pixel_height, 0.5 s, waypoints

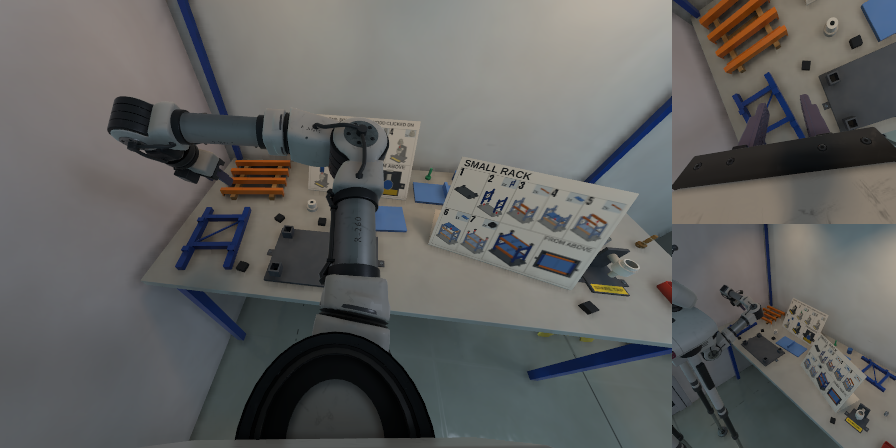R -306 360 478, 8 86 50, 95 8 -30, 44. Base. Head 0 49. Camera 638, 0 75 66, 100 0 0

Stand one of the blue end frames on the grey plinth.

R207207180483577505500 B500500500
